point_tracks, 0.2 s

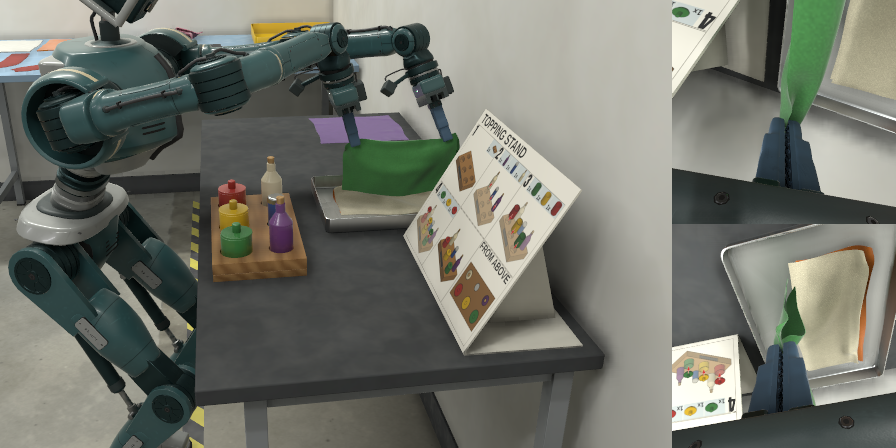R 37 -173 1511, 25 86 44, -16 -41 90, 2. L 229 -185 1544, 36 93 11, -5 -9 99, 2. Base. Camera 1448, 1 -91 -41
0: (338.5, 82.6, 1.458)
1: (353.9, 140.0, 1.501)
2: (352.0, 136.6, 1.521)
10: (424.9, 79.6, 1.532)
11: (443.8, 134.4, 1.555)
12: (445.9, 134.1, 1.533)
base: (0.000, 0.000, 0.000)

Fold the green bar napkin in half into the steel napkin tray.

0: (338.4, 85.8, 1.461)
1: (353.8, 142.8, 1.505)
2: (352.0, 139.7, 1.523)
10: (424.6, 82.6, 1.535)
11: (443.6, 137.2, 1.558)
12: (445.5, 137.0, 1.538)
